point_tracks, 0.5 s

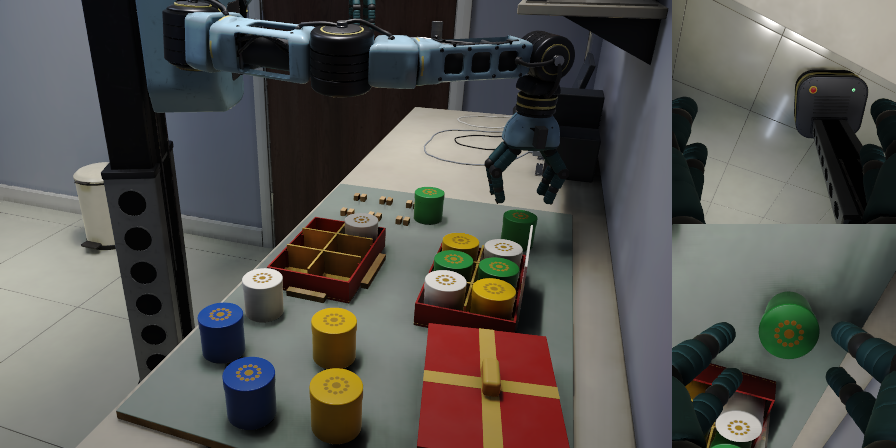R 310 -54 957, -1 90 44, 100 1 -1, 63, tips 19 -40 131, 19 40 131, -19 39 131, -19 -40 131. L 65 -511 1467, 0 90 43, 7 43 -90, 112, tips 19 66 131, 19 -66 131, -19 -66 131, -19 66 131. Base. Camera 475, 0 -90 -43
0: (532.2, 120.3, 0.905)
1: (495.6, 190.3, 0.958)
2: (545.8, 191.0, 0.957)
3: (0.019, -0.040, 0.131)
4: (0.019, 0.040, 0.131)
5: (-0.019, 0.039, 0.131)
6: (-0.019, -0.040, 0.131)
10: (361.3, -28.1, 1.416)
11: (363.4, 26.2, 1.408)
12: (357.5, 20.3, 1.527)
13: (0.019, 0.066, 0.131)
14: (0.019, -0.066, 0.131)
15: (-0.019, -0.066, 0.131)
16: (-0.019, 0.066, 0.131)
base: (0.000, 0.000, 0.000)

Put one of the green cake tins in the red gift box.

0: (534.7, 120.6, 0.905)
1: (498.5, 191.0, 0.956)
2: (548.8, 191.3, 0.956)
3: (0.018, -0.040, 0.131)
5: (-0.019, 0.040, 0.131)
10: (361.2, -28.1, 1.416)
11: (363.3, 26.2, 1.408)
12: (357.4, 20.3, 1.527)
